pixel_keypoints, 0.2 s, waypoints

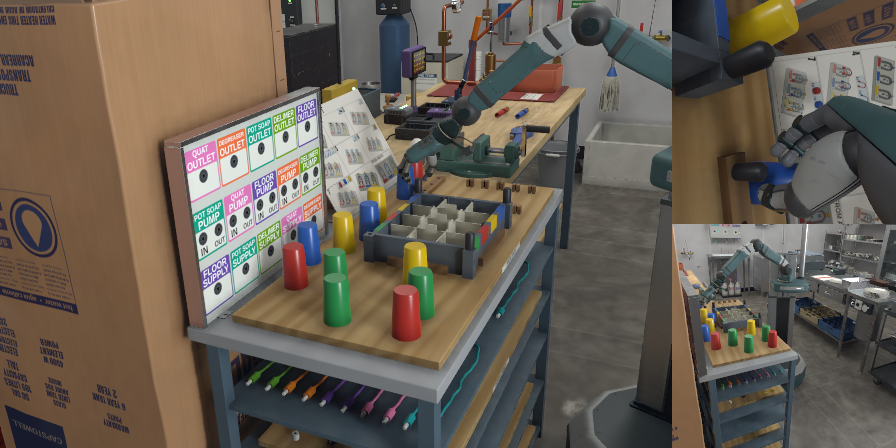R 224 -127 1908, -1 69 72, -99 9 -10, 30, tips 15 24 124, 24 69 125, 7 69 125. Base. Camera 689, -5 -93 -37

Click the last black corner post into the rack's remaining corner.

R584399507587446506573448507t500500500i500500500m500500500 B500500500
